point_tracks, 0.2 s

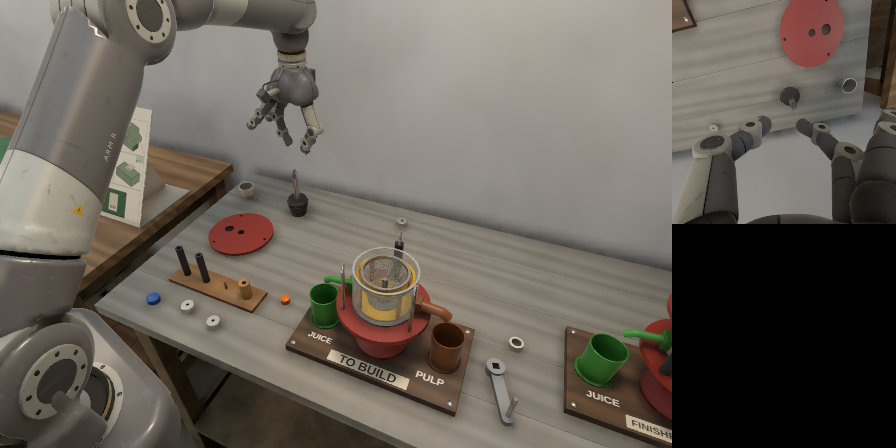R -94 -198 948, -2 77 64, -77 -42 48, 33, tips 0 -29 176, 30 123 158, 0 27 178, -30 123 158. Base. Camera 658, -3 -79 -61
0: (292.7, 89.9, 0.871)
1: (303.4, 143.1, 0.936)
2: (287.3, 136.0, 0.961)
3: (0.000, -0.029, 0.176)
4: (0.030, 0.123, 0.158)
5: (0.000, 0.027, 0.178)
6: (-0.030, 0.123, 0.158)
base: (0.000, 0.000, 0.000)

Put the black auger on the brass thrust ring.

0: (290.6, 97.3, 0.906)
1: (300.6, 148.0, 0.972)
2: (285.1, 140.6, 0.997)
4: (0.030, 0.125, 0.157)
6: (-0.030, 0.126, 0.156)
